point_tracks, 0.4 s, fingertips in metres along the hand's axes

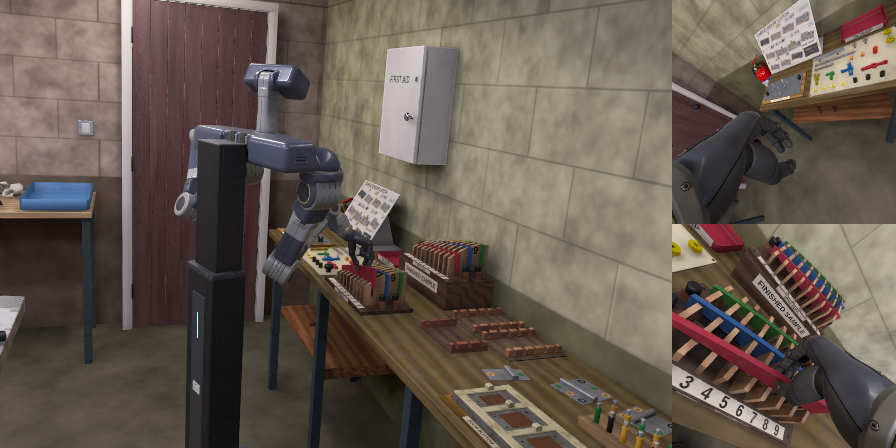R 89 149 2130, 7 100 5, 94 -9 32, 4, tips 14 37 124, 23 55 125, 5 55 125, -10 42 56, -22 42 51. L -447 -144 2449, -7 97 22, -60 13 -79, 17, tips 15 -31 124, 24 -63 126, 6 -63 125, -10 -40 66, -21 -39 60. Base. Camera 710, 7 -97 -22
0: (358.2, 231.4, 2.124)
1: (357.5, 266.0, 2.126)
2: (363.8, 265.3, 2.133)
3 thumb: (0.014, 0.037, 0.124)
4 index: (0.023, 0.055, 0.125)
5 middle: (0.005, 0.055, 0.125)
6 ring: (-0.010, 0.042, 0.056)
7 little: (-0.022, 0.042, 0.051)
10: (224.3, 157.3, 2.423)
11: (220.0, 187.5, 2.435)
12: (226.8, 186.8, 2.464)
13 thumb: (0.015, -0.031, 0.124)
14 index: (0.024, -0.063, 0.126)
15 middle: (0.006, -0.063, 0.125)
16 ring: (-0.010, -0.040, 0.066)
17 little: (-0.021, -0.039, 0.060)
base: (0.000, 0.000, 0.000)

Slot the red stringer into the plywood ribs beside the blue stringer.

0: (359.4, 234.2, 2.113)
1: (358.2, 268.6, 2.125)
2: (363.6, 268.0, 2.131)
3 thumb: (0.017, 0.057, 0.116)
4 index: (0.022, 0.044, 0.122)
5 middle: (0.005, 0.046, 0.120)
6 ring: (-0.010, 0.042, 0.057)
7 little: (-0.021, 0.042, 0.051)
10: (224.3, 157.3, 2.423)
11: (220.0, 187.6, 2.435)
12: (226.9, 186.8, 2.464)
15 middle: (0.006, -0.063, 0.126)
16 ring: (-0.010, -0.040, 0.065)
17 little: (-0.022, -0.039, 0.059)
